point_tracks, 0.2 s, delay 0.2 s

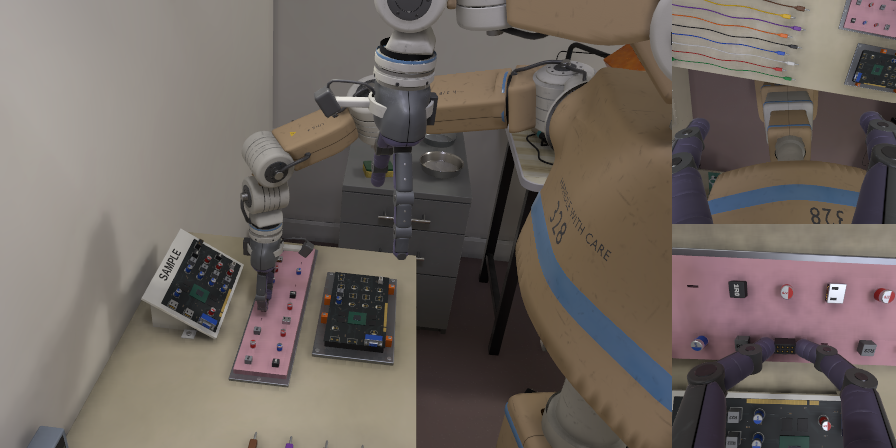R -135 144 1273, -5 84 54, -10 53 -84, 16, tips 0 -16 147, 0 17 147. L 59 -18 736, -5 84 54, -11 -54 84, 126, tips 0 75 146, 0 -74 147. Base. Camera 848, 6 -84 -54
0: (264.6, 246.4, 1.209)
1: (266.5, 292.1, 1.288)
2: (262.9, 303.8, 1.258)
3: (0.000, -0.016, 0.147)
4: (0.000, 0.017, 0.147)
10: (399.3, 105.5, 0.672)
11: (377.4, 175.3, 0.798)
12: (400.2, 244.1, 0.675)
13: (0.000, 0.075, 0.146)
14: (0.000, -0.074, 0.147)
base: (0.000, 0.000, 0.000)

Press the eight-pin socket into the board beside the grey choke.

0: (264.3, 244.3, 1.206)
1: (265.5, 292.7, 1.279)
2: (263.4, 299.4, 1.262)
3: (0.000, 0.001, 0.139)
4: (0.000, -0.007, 0.135)
10: (399.0, 105.5, 0.672)
11: (377.3, 175.4, 0.797)
12: (400.1, 244.1, 0.675)
